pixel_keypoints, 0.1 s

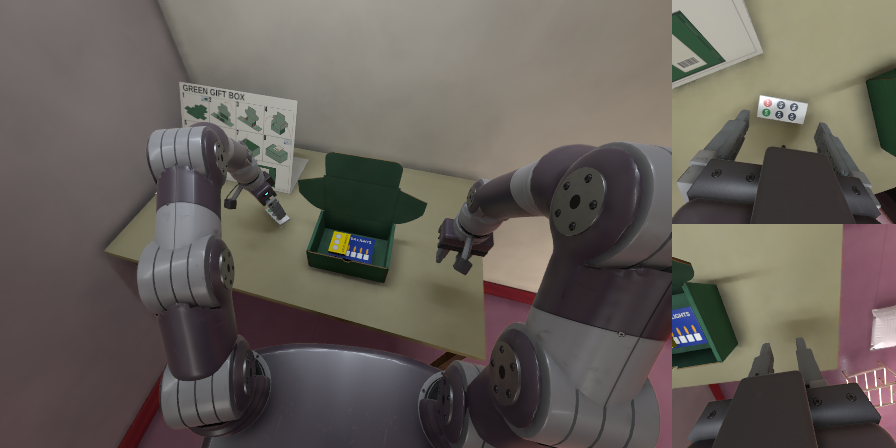R 268 80 657, 2 54 84, 97 19 -15, 34. L -201 -58 860, 18 46 87, 68 58 -45, 94. Base. Head 6 53. Camera 715, 0 -60 -80

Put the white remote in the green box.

R631510501 L425447546 B500500500
